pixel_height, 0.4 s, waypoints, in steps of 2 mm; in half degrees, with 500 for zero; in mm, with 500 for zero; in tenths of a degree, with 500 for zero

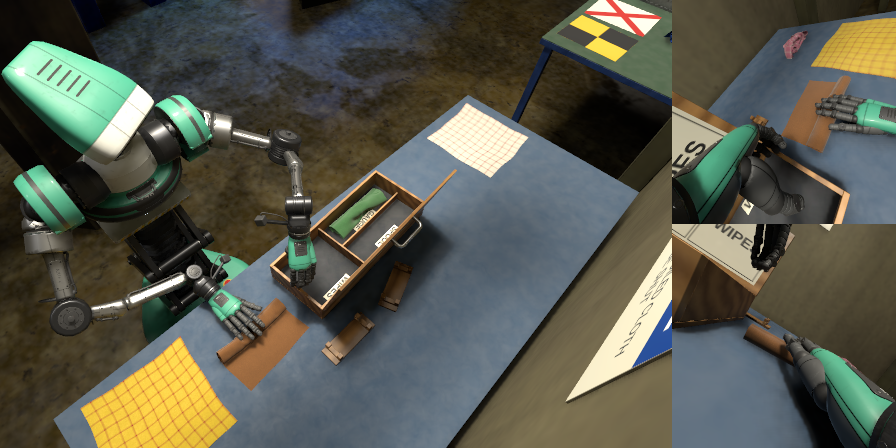R -242 1280 514, 49 83 -28, 59 -55 -59, 29, tips 56 104 74, 27 143 97, 4 153 102, -18 145 97, -40 124 84. L -105 1110 604, -18 97 13, -23 -17 96, 70, tips 15 -4 125, 21 -89 125, 4 -89 126, -13 -90 121, -28 -91 108. Base. Camera 2069, 2 82 57, 100 -2 0

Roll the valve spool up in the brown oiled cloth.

R254325394501500501501t500500500i500500500r501500501l500498502 L291269479500499500499t500500500i500500500m500500500r500500500l500500500 B500500500
